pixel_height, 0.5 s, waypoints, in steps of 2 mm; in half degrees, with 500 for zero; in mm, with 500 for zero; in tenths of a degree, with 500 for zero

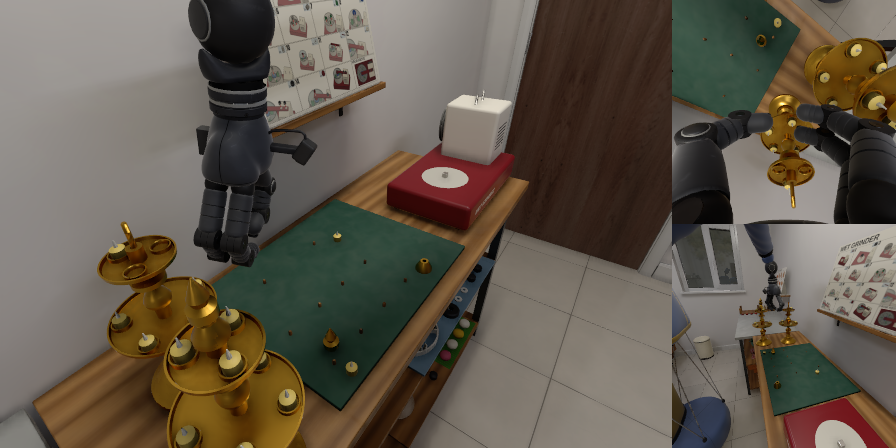R -133 293 387, -13 99 -2, -18 -4 -98, 26, tips 0 -25 158, 15 24 160, -15 24 160. Base. Camera 1373, -3 57 82, 100 5 0

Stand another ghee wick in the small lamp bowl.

R327325457502489489499t500500500i500500500m500500500 B500500500
